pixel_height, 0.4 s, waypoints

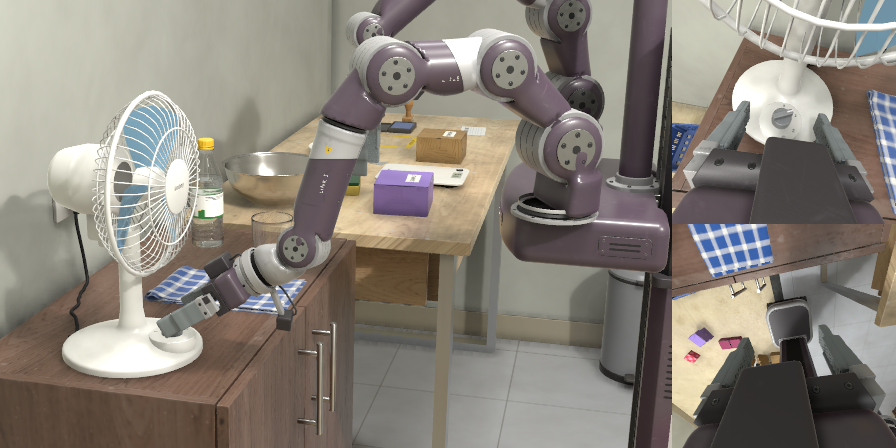R 57 419 1815, 0 100 0, 24 0 97, 94. L -224 579 1488, -83 54 17, 21 0 98, 93. Camera 648, 0 28 96, 100 -1 0

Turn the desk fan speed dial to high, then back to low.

R364161229 L226287116500500500501
